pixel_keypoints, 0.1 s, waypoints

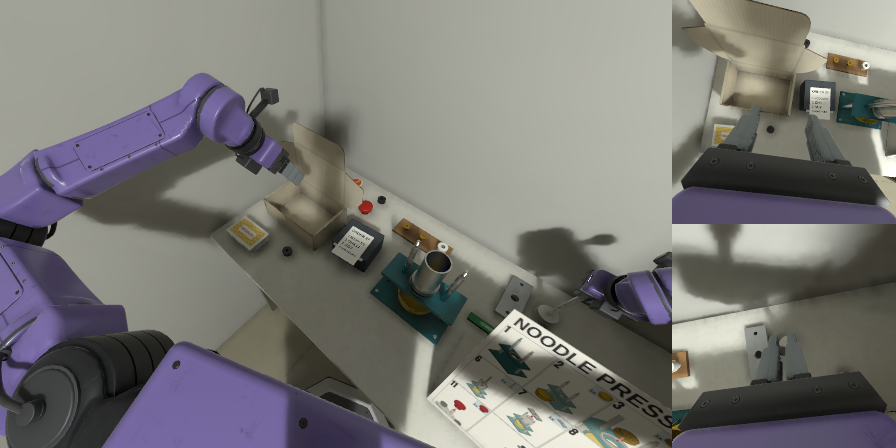R 569 158 568, 34 24 91, 74 53 -42, 12. L -112 -120 563, 34 24 91, 74 53 -42, 64. Base. Camera 693, 0 -62 -79

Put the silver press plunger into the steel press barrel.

R796594447750590454761598461 L415376501 B501500500
